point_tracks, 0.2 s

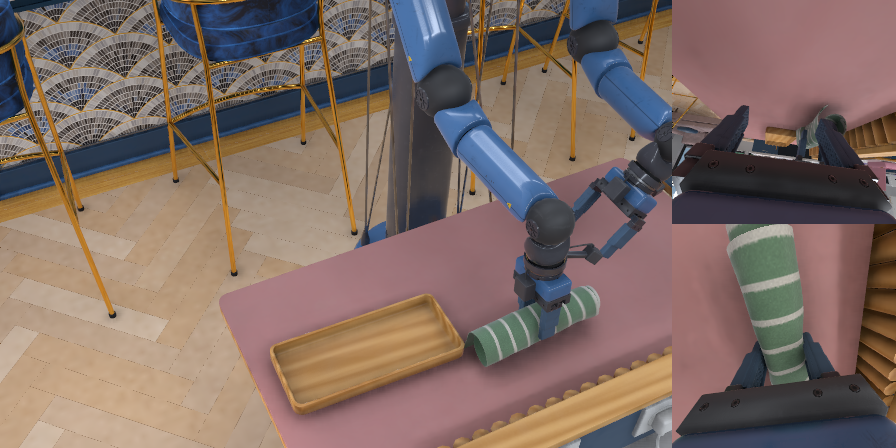R 352 170 1463, 5 78 63, 43 55 -72, 49. L 476 17 1560, -58 73 36, 40 64 -66, 94. Base. Camera 1201, -1 -71 -70
0: (542.7, 268.8, 1.388)
1: (523.8, 307.2, 1.488)
2: (547.5, 332.3, 1.438)
10: (634.4, 183.9, 1.517)
11: (607.6, 252.0, 1.523)
12: (571.3, 212.7, 1.597)
base: (0.000, 0.000, 0.000)

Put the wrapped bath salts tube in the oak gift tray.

0: (534.5, 259.1, 1.364)
1: (517.5, 300.4, 1.461)
2: (538.0, 322.2, 1.418)
10: (634.3, 183.4, 1.517)
11: (607.6, 251.4, 1.523)
12: (571.2, 212.3, 1.598)
